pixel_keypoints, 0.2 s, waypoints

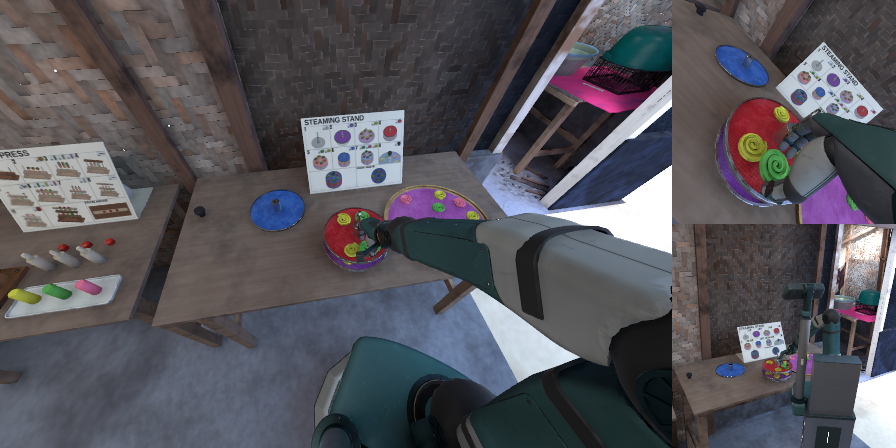R 94 63 674, 1 61 80, -25 -77 59, 48, tips 15 14 124, 21 78 125, 4 76 125. Base. Head 24 53. Camera 709, 0 -61 -80

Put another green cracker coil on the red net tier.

R515488514516535520509515505t501511499i500493499m500497499 B500500500
